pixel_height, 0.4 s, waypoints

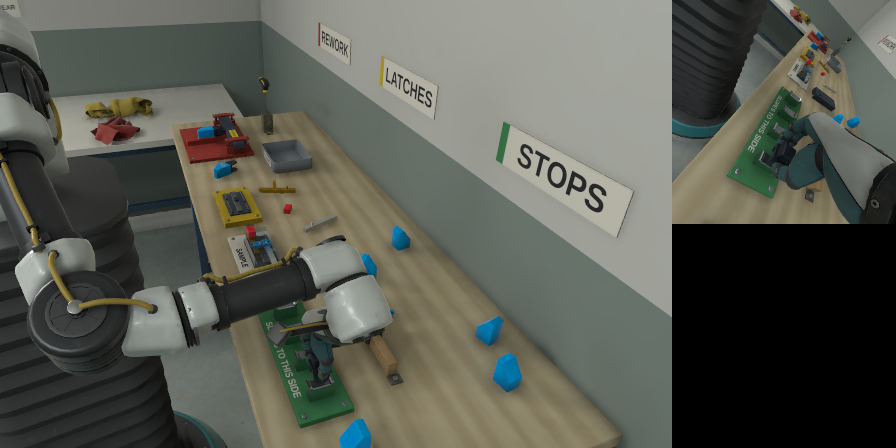R -15 626 584, 0 100 -1, -36 0 93, 22, tips 15 29 124, 24 66 125, 6 66 125, -10 42 56, -22 41 51. Base. Camera 710, 1 52 85, 100 -2 0

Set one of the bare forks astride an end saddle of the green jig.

R318365081500499500485t501518495i499491498m499491497r500500500l501499501 B500500500
